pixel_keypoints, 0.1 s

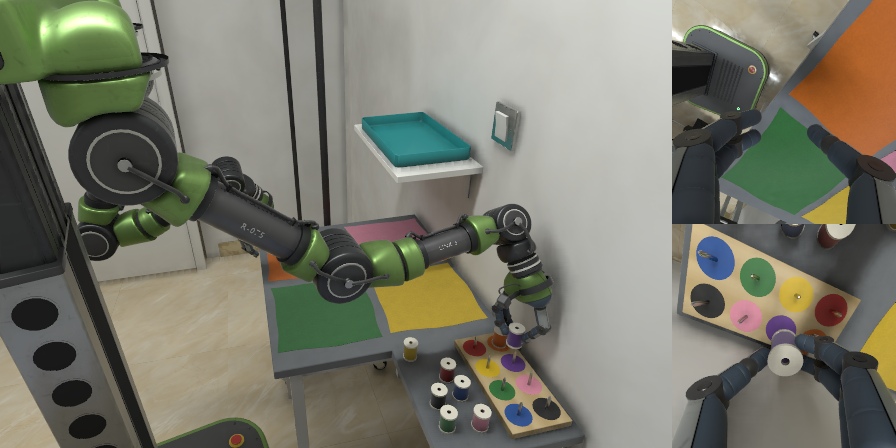R 376 222 934, 2 87 50, -64 -37 67, 22, tips 0 -21 145, 12 19 147, -12 19 146. L -198 58 1211, 3 87 50, 71 -37 60, 46, tips 0 32 146, 12 -31 147, -12 -31 147. Base. Camera 777, -3 -87 -50

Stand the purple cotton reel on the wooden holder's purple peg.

R693595501688669506677658496t500508497i500492497m500494498 L421472500437522502415539498t500500500i500499500m500499500 B500500500
